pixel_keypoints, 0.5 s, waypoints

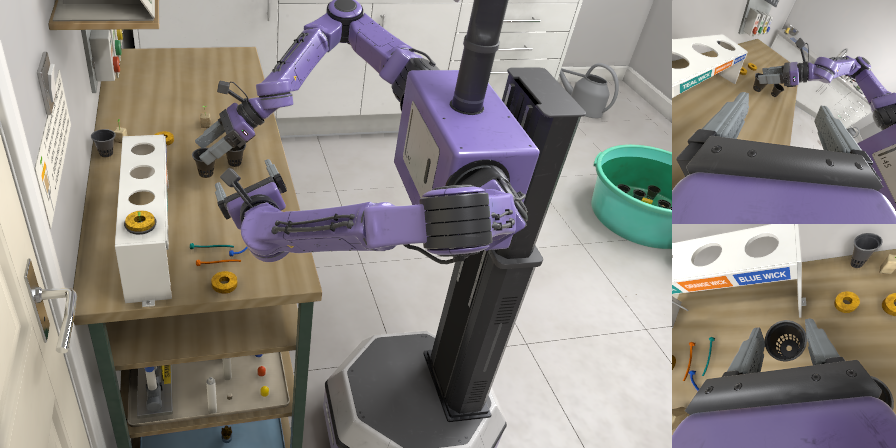R -305 -172 1511, -80 58 16, -31 -62 72, 58. L -174 -85 1250, -29 -49 82, 90 -43 6, 94. Base. Camera 961, 8 -77 -63

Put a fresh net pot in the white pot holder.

R392286434351348437347323437 L421477500 B500500500
